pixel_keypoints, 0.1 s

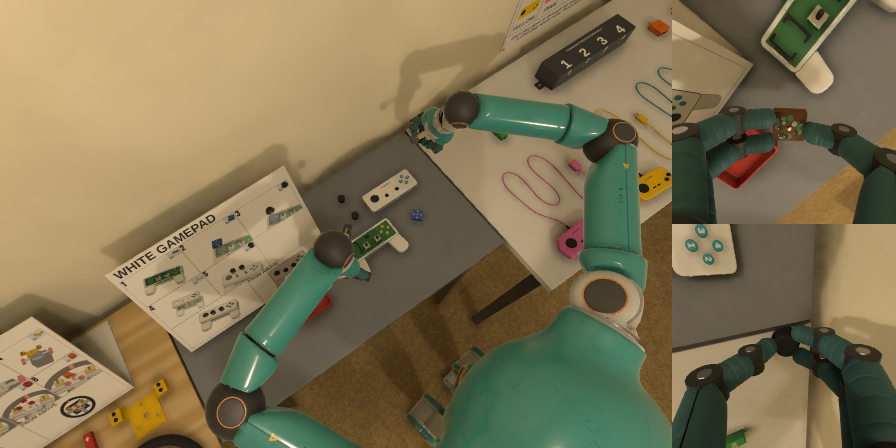R 226 -228 1050, -13 2 99, -54 -84 -5, 13, tips 0 -15 145, 12 15 147, -12 15 146. L 14 111 939, 8 27 96, 94 29 -16, 21, tips 0 24 130, 12 -15 131, -12 -15 130. Base. Camera 995, -9 -38 -92

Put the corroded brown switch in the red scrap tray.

R602351500587374500582364500t500508497i500493498m500494498 L495566494504578497494576493t500495498i500504498m500504498 B500500500
